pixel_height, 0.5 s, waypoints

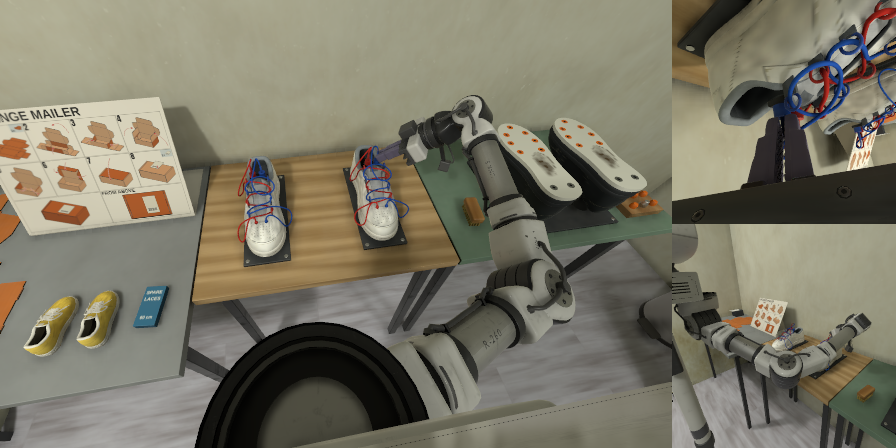R 119 481 578, -72 65 24, -31 1 -95, 4. Base. Head -9 54. Camera 620, 0 80 60, 100 0 0

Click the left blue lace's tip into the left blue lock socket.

R381155138498500497515 B500500500 E502499
